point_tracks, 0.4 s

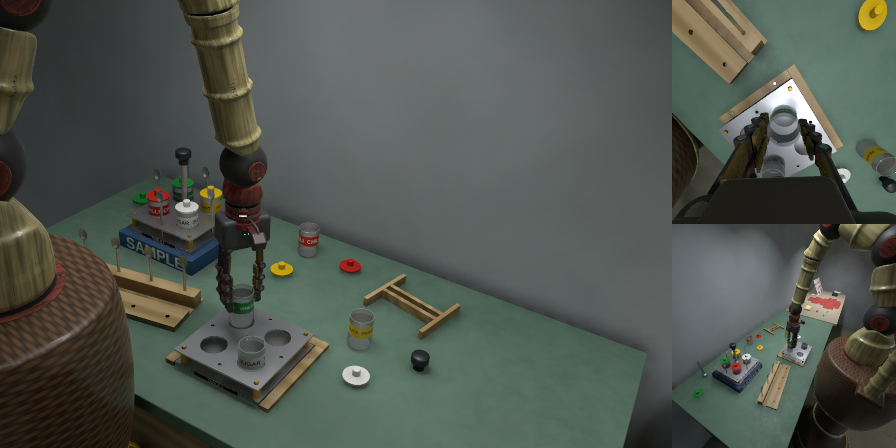R -181 135 1318, -8 86 50, 87 -18 45, 47. Base. Camera 896, 8 -86 -50
0: (241.5, 239.9, 1.258)
1: (224.2, 297.0, 1.303)
2: (256.9, 289.1, 1.333)
base: (0.000, 0.000, 0.000)

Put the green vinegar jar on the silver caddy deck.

0: (241.5, 250.3, 1.270)
1: (225.3, 306.3, 1.315)
2: (256.1, 298.6, 1.344)
